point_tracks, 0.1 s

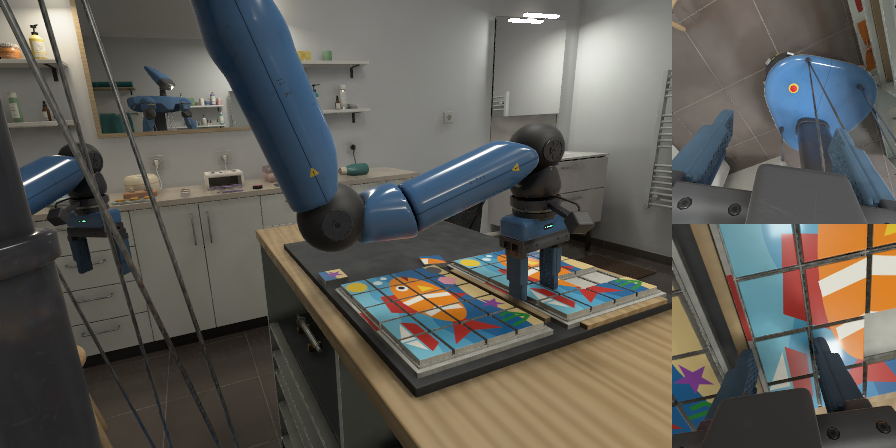R 325 101 621, 13 95 28, 92 -22 32, 56. L -491 92 801, 6 97 25, 97 1 -26, 94. Base. Camera 1172, -6 -97 -25
0: (533.5, 214.3, 0.588)
1: (514.7, 290.6, 0.609)
2: (549.7, 278.2, 0.633)
10: (91.2, 211.1, 0.771)
11: (125.8, 267.2, 0.786)
12: (82.3, 265.3, 0.816)
base: (0.000, 0.000, 0.000)

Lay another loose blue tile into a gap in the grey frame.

0: (533.3, 208.1, 0.586)
1: (514.5, 284.9, 0.607)
2: (549.6, 272.6, 0.631)
10: (91.2, 211.0, 0.771)
11: (125.8, 267.2, 0.786)
12: (82.3, 265.2, 0.815)
